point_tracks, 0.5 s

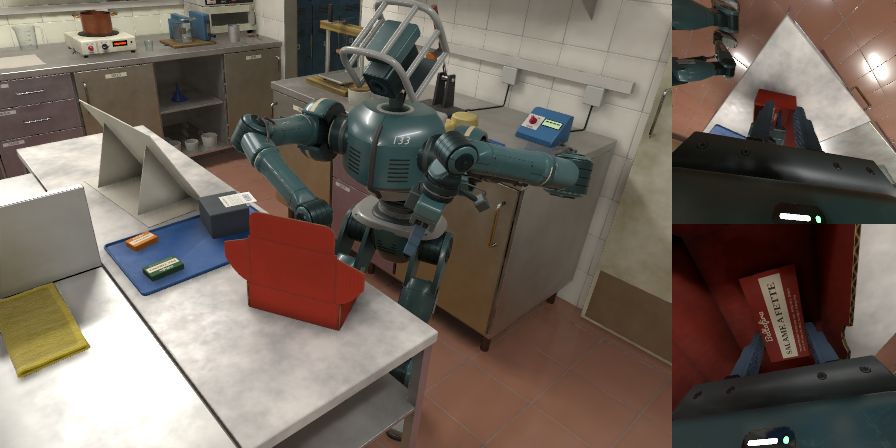R -52 164 1184, -3 87 50, 34 -46 82, 57. L 150 40 1015, -28 79 54, -34 45 -83, 28. Base. Camera 751, 3 -87 -50
0: (313.1, 250.3, 1.124)
1: (305.9, 304.2, 1.152)
2: (318.5, 285.0, 1.215)
10: (435.1, 193.2, 0.949)
11: (408.8, 249.4, 0.995)
12: (414.2, 237.6, 1.035)
base: (0.000, 0.000, 0.000)

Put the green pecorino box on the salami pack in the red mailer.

0: (313.1, 248.3, 1.121)
1: (304.6, 304.3, 1.143)
2: (319.8, 281.4, 1.219)
10: (435.1, 193.2, 0.949)
11: (408.7, 249.4, 0.995)
12: (414.1, 237.6, 1.035)
